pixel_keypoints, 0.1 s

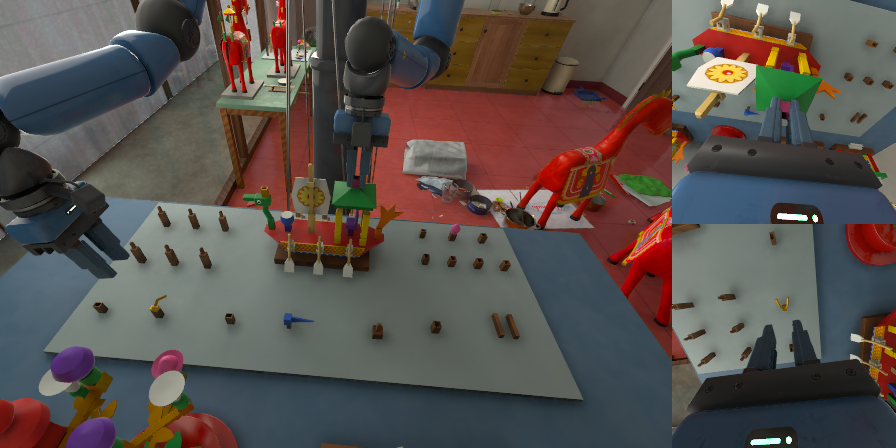R -356 60 472, 17 72 67, -6 69 -72, 26. L 39 -87 581, -6 85 53, 100 8 -3, 13. Base. Camera 560, 4 -72 -69

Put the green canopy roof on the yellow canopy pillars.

R213468500 L525339506526435506512434506 B500500500
